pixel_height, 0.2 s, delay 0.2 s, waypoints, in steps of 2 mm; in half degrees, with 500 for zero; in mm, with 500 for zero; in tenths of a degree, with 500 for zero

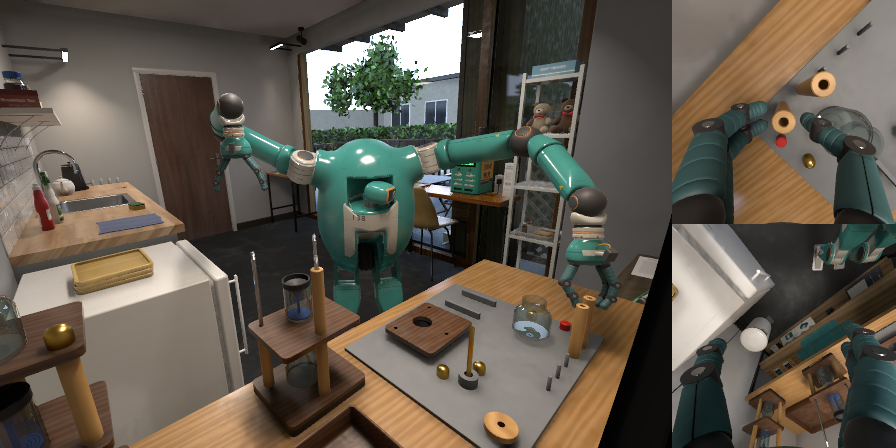R -304 158 999, -1 100 0, 100 1 4, 126, tips 0 -75 146, 12 74 147, -12 74 147. L 581 419 689, -4 96 -28, -99 0 13, 36, tips 0 27 146, 12 -26 147, -12 -26 147. Base. Camera 1315, -1 28 96, 100 5 0

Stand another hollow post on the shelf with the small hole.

R239185579 L587300448500500500488t500495500i500506500m500506500 B500500500
